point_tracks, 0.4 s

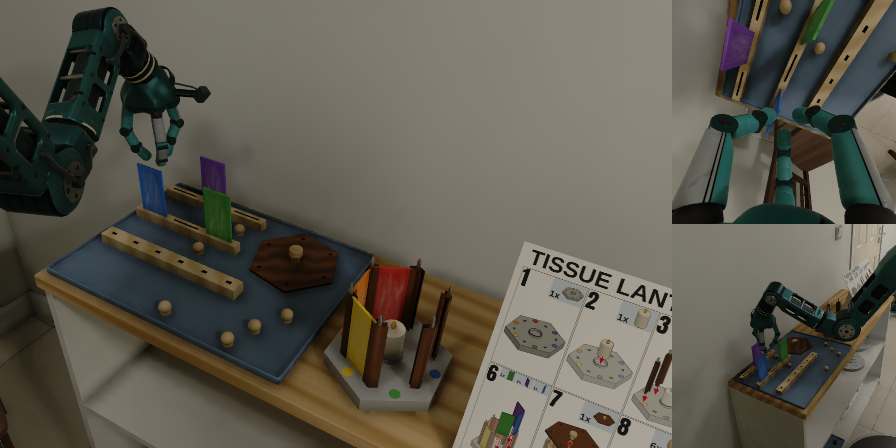R -324 -129 1012, -6 82 57, -54 46 -71, 24, tips 0 -20 152, 18 10 152, -18 10 153. Base. Camera 668, 8 -82 -57
0: (148.0, 89.1, 0.943)
1: (165.8, 147.9, 1.027)
2: (147.4, 156.6, 0.996)
3: (0.000, -0.020, 0.152)
4: (0.018, 0.010, 0.152)
5: (-0.018, 0.010, 0.153)
base: (0.000, 0.000, 0.000)

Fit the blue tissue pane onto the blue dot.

0: (134.4, 95.4, 0.963)
1: (152.3, 151.2, 1.050)
2: (135.6, 161.0, 1.018)
4: (0.017, 0.010, 0.152)
